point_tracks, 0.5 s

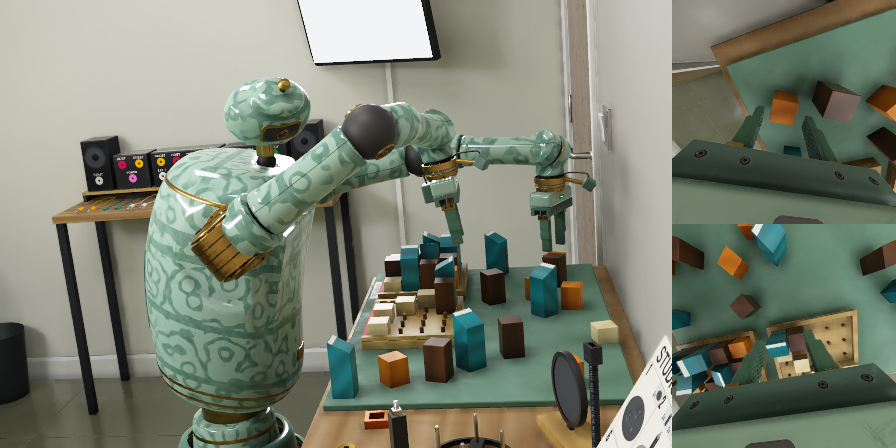R 240 20 1821, 26 95 19, -15 24 -96, 54. L 486 42 2051, 11 97 22, -63 24 -74, 54. Base. Camera 638, -10 -97 -23
0: (441.8, 175.4, 1.798)
1: (456.7, 228.8, 1.857)
2: (456.0, 238.1, 1.785)
10: (550.0, 189.0, 2.024)
11: (545.2, 245.9, 2.023)
12: (560.2, 237.5, 2.078)
base: (0.000, 0.000, 0.000)

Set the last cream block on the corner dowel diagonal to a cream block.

0: (487.2, 179.6, 1.715)
1: (508.0, 232.8, 1.773)
2: (512.3, 242.4, 1.701)
10: (550.2, 189.0, 2.024)
11: (545.4, 245.9, 2.023)
12: (560.4, 237.5, 2.078)
